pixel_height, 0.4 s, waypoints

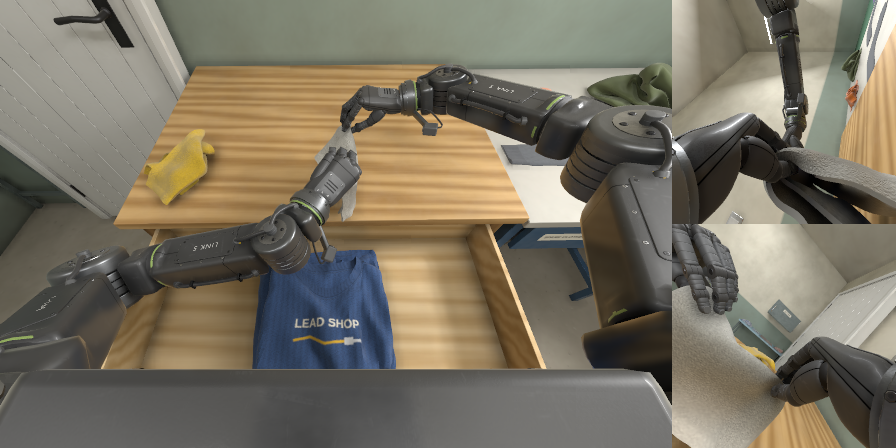R 28 362 479, -62 79 2, -79 -62 2, 4, tips 12 31 105, 18 46 107, 4 47 106, -11 39 102, -23 40 92. L 20 349 351, 13 44 89, -68 69 -24, 2, tips 13 -29 105, 17 -45 106, 2 -43 107, -11 -39 103, -23 -40 92. Base. Head 0 57. Camera 637, 0 84 54, 100 0 0

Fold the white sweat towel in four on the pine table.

R368132261500500508496t501514495i499489496m500495498r500500500l500501500 L369170273500500500498t501483494i499510496m501507497r500501500l500500500 B500500500
